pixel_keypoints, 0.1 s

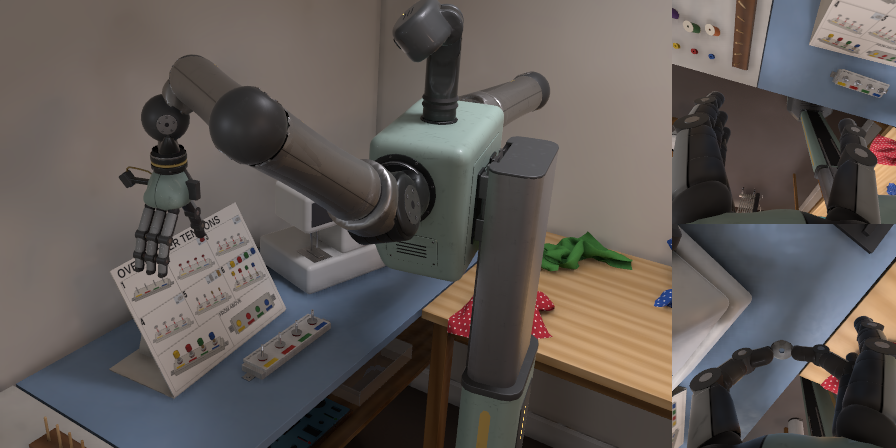R 202 27 2092, -2 90 44, 100 4 -3, 18, tips 0 -21 129, 23 83 143, 0 15 130, -23 83 142. L -278 40 1344, -2 90 43, 40 -39 83, 126, tips 0 76 145, 23 -74 147, 0 -74 147, -23 -74 147. Base. Camera 1047, 2 -90 -43

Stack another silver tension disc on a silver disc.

R560462481553523481562524481t500504498i500500500m500495498r500500500 L335438500363508500316560500 B500500500
